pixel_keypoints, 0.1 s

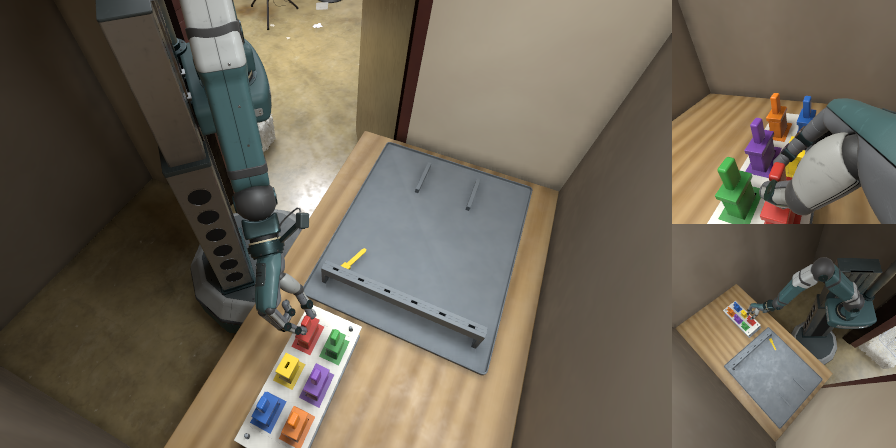R -56 176 718, 63 67 39, -46 73 -51, 8, tips 15 31 124, 15 62 126, 6 44 71. Base. Camera 828, 0 -58 -81

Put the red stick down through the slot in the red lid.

R422585510471637507465652511m500500499 B500500500
